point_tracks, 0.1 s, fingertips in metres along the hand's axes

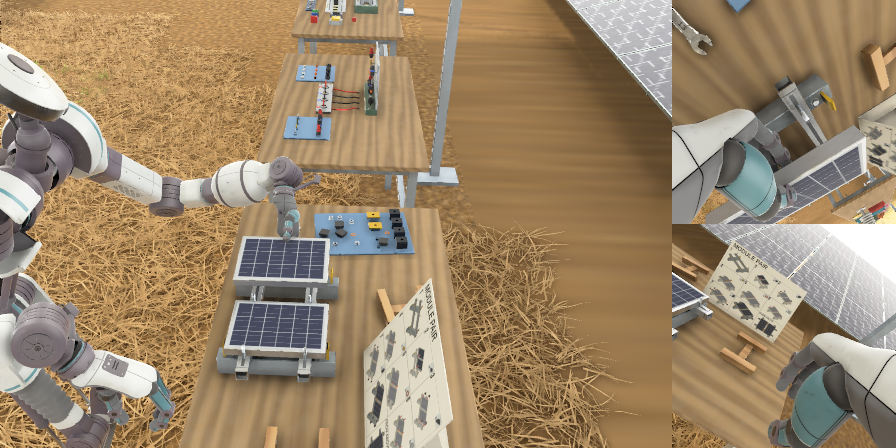R -359 351 1149, -2 83 56, 100 3 -1, 40, tips 21 28 153, 33 89 154, 9 89 155. L -140 53 1797, -3 48 -88, 2 -88 -48, 16, tips 22 -41 153, 33 -78 154, 10 -78 153. Base. Camera 1232, 2 -83 -56
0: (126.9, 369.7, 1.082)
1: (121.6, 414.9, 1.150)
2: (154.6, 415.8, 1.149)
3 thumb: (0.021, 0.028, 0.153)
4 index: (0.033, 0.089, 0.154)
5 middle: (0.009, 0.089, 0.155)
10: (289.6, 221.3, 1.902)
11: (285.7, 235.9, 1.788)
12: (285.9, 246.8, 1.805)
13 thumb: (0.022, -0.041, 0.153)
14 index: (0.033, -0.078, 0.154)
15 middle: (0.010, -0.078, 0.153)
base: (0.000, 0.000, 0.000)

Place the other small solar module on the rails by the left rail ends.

0: (126.6, 369.6, 1.082)
1: (121.3, 414.8, 1.149)
2: (154.4, 415.7, 1.149)
10: (290.0, 222.7, 1.905)
11: (286.2, 239.1, 1.794)
12: (286.3, 245.6, 1.804)
13 thumb: (0.025, -0.078, 0.136)
14 index: (0.031, -0.059, 0.147)
15 middle: (0.008, -0.060, 0.146)
